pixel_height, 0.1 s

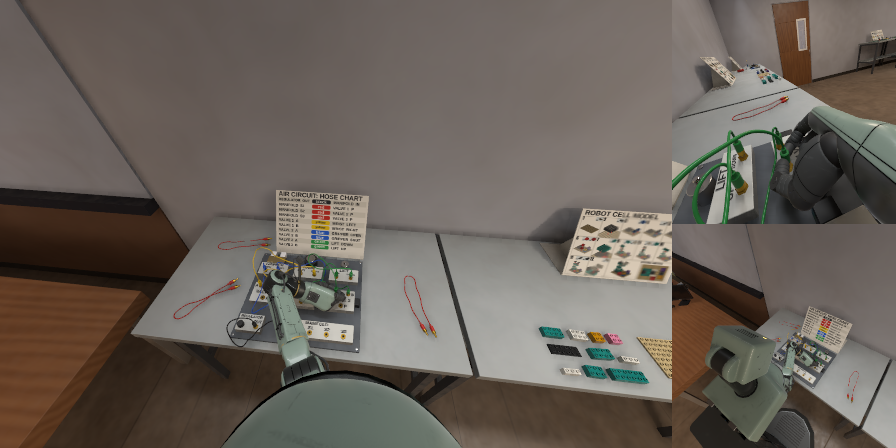R 4 844 485, 48 71 52, 76 -4 -64, 0, tips 25 42 127, 25 68 130, 8 54 77, -13 51 68. Base. Head 3 44. Camera 889, 0 70 72, 100 0 0

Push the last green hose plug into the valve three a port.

R336291036500500500500t501517491i503483490m500500499r500500500
